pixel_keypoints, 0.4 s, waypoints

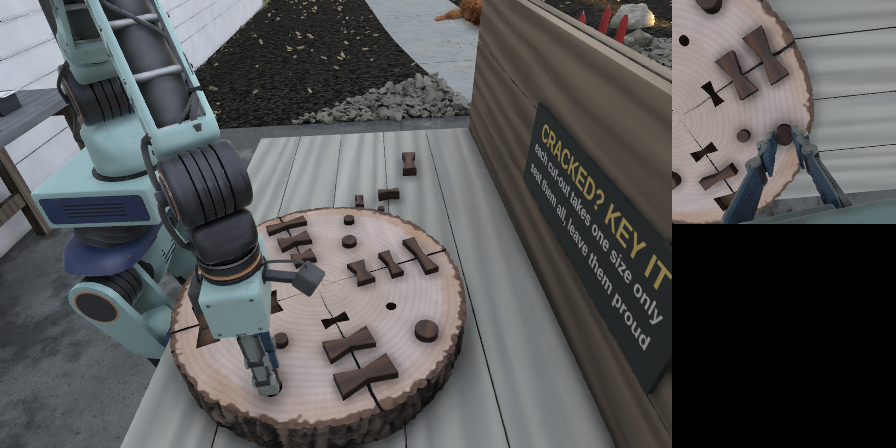R -90 188 551, 10 80 59, 10 58 -81, 26. Base. Camera 574, -8 -80 -59

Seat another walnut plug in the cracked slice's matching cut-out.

R414631518434714496434734535 B500500500
